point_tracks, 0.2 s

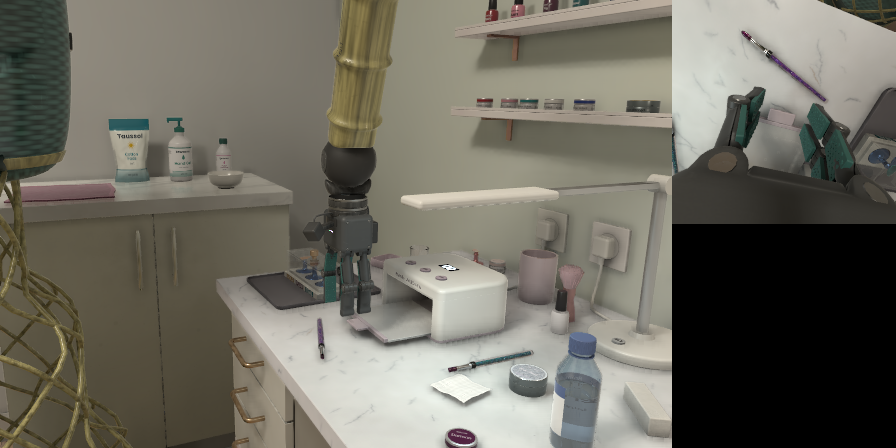R 17 124 958, -1 98 22, -41 -20 89, 58. Camera 394, 1 -98 -22
0: (346.5, 227.1, 0.932)
1: (355.6, 304.5, 0.924)
2: (335.9, 289.7, 0.993)

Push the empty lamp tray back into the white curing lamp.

0: (347.6, 245.1, 0.939)
1: (356.8, 322.0, 0.930)
2: (337.1, 306.3, 1.000)
